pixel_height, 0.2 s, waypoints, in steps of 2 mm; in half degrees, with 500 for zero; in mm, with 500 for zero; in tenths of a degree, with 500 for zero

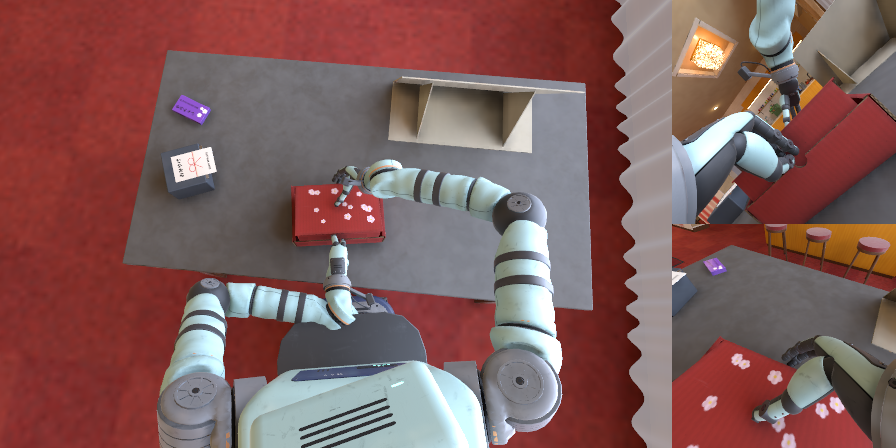R -13 1017 308, -55 75 -38, -6 42 91, 69, tips 14 -3 105, 18 81 105, 3 77 105. L -8 1010 167, -4 82 57, 6 57 -82, 0, tips 11 -34 101, 21 -42 105, 2 -43 106. Base. Camera 1886, -2 98 21, 100 2 0

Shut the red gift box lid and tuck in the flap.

R336192432514499501501t497501500i500500500m500501500 L329249445500500500562t499536502i502463502m498463502 B500500500
